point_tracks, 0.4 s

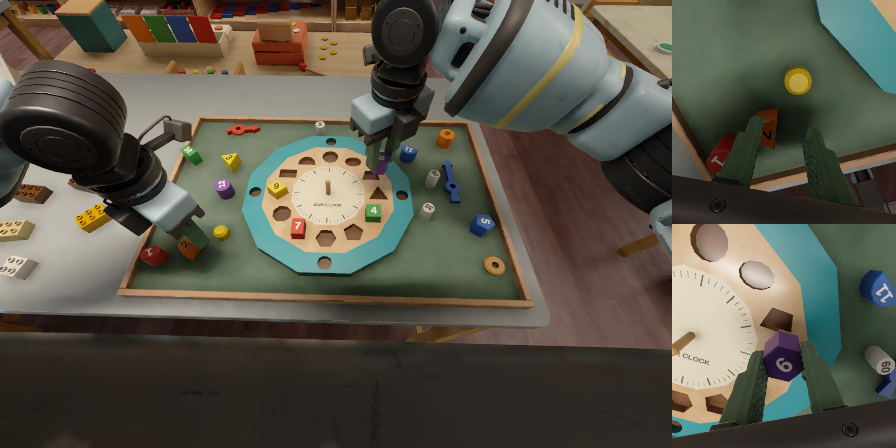R 79 -116 454, 0 49 87, 85 -46 26, 29. L -228 15 401, 0 50 87, 85 46 -27, 35. Base. Head 1 60. Camera 422, 0 -50 -87
0: (393.3, 94.3, 0.349)
1: (368.4, 162.8, 0.447)
2: (390.6, 152.0, 0.460)
10: (138.6, 184.0, 0.297)
11: (201.8, 240.9, 0.394)
12: (177.5, 224.4, 0.409)
base: (0.000, 0.000, 0.000)
head: (0.024, 1.047)

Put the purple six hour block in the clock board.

0: (354.0, 132.5, 0.313)
1: (335.8, 190.5, 0.418)
2: (362.0, 192.7, 0.416)
10: (121.3, 188.9, 0.299)
11: (190.3, 242.4, 0.397)
12: (163.0, 229.7, 0.408)
